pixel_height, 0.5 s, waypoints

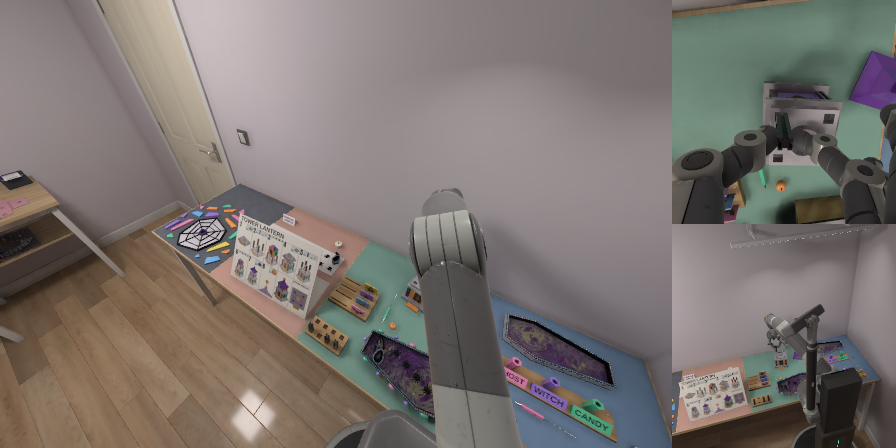R 360 693 556, 5 100 -4, 73 -7 -68, 8, tips 0 -16 175, 30 98 175, 0 15 178, -30 94 177. Base. Head 33 42. Camera 868, 0 66 75, 100 0 0

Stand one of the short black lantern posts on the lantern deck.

R426262168500500500492t500511496i500500500m500483493r500500500 B500500500
